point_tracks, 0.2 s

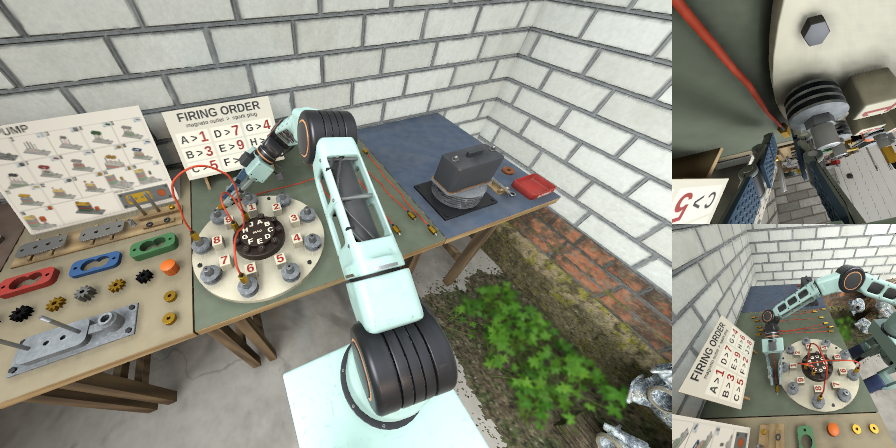R -357 -89 806, -71 65 25, 42 69 -59, 24. Base. Camera 591, 0 -65 -76
0: (250.3, 170.7, 0.775)
1: (226.7, 192.3, 0.819)
2: (228.8, 200.5, 0.793)
base: (0.000, 0.000, 0.000)

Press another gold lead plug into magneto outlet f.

0: (248.0, 174.6, 0.781)
1: (224.9, 195.9, 0.825)
2: (226.9, 204.2, 0.798)
